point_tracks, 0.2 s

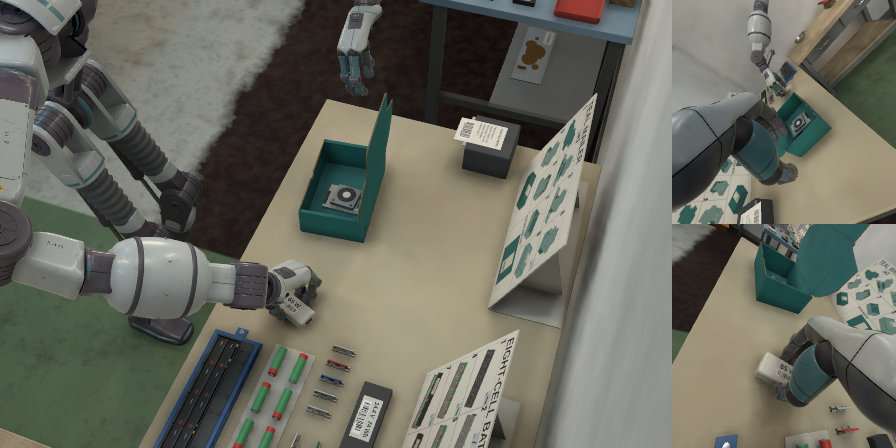R -97 171 1778, 4 61 79, 68 -59 43, 39, tips 22 28 153, 29 87 155, 6 87 154. L 63 -340 1956, 24 76 61, 38 -65 66, 57, tips 21 -19 154, 29 -96 155, 6 -96 155. Base. Camera 2352, -3 -61 -79
0: (285.1, 271.2, 1.683)
1: (280.1, 311.7, 1.765)
2: (299.5, 294.4, 1.790)
3: (0.022, 0.028, 0.153)
4: (0.029, 0.087, 0.155)
5: (0.006, 0.087, 0.154)
10: (350.2, 32.9, 1.884)
11: (367.4, 70.1, 1.982)
12: (355.8, 87.4, 1.931)
13: (0.021, -0.019, 0.154)
14: (0.029, -0.096, 0.155)
15: (0.006, -0.096, 0.155)
base: (0.000, 0.000, 0.000)

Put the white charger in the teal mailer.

0: (284.7, 268.9, 1.677)
1: (282.3, 307.5, 1.762)
2: (296.8, 294.6, 1.781)
3: (0.025, 0.065, 0.141)
4: (0.029, 0.062, 0.147)
5: (0.006, 0.075, 0.150)
10: (350.2, 32.8, 1.884)
11: (367.4, 70.0, 1.982)
12: (355.8, 87.4, 1.931)
13: (0.021, -0.019, 0.153)
15: (0.006, -0.097, 0.154)
